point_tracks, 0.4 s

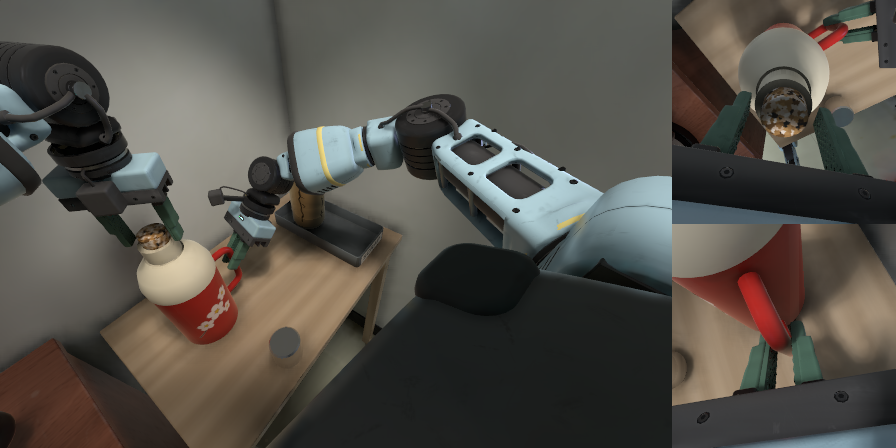R -230 80 577, -48 85 21, -68 -52 53, 14. L -280 15 400, 0 72 70, 98 -13 13, 59. Base. Camera 567, 0 -72 -70
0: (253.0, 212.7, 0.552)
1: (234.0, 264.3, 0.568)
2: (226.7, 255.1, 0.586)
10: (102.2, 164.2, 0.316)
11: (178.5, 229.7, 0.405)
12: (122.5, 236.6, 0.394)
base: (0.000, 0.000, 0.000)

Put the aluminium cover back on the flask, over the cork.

0: (253.1, 212.8, 0.551)
1: (232.4, 262.3, 0.572)
2: (228.2, 256.9, 0.582)
10: (91.3, 146.0, 0.299)
11: (176.2, 218.1, 0.388)
12: (112.0, 226.2, 0.376)
